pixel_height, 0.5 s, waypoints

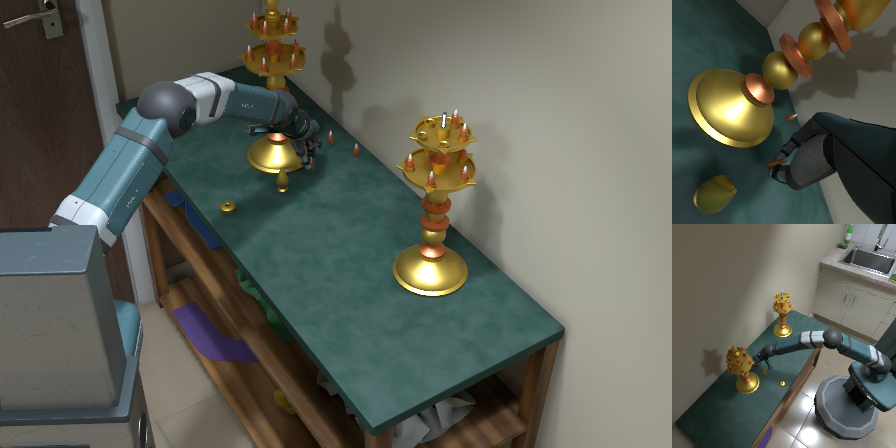R -56 1209 1647, 16 99 -6, 34 0 94, 0, tips 15 35 124, 17 57 126, 7 44 68. Base. Camera 1253, 0 65 76, 100 0 0

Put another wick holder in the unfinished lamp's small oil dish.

R326139138499509500501t502516494i502483493m500500495 B500500500
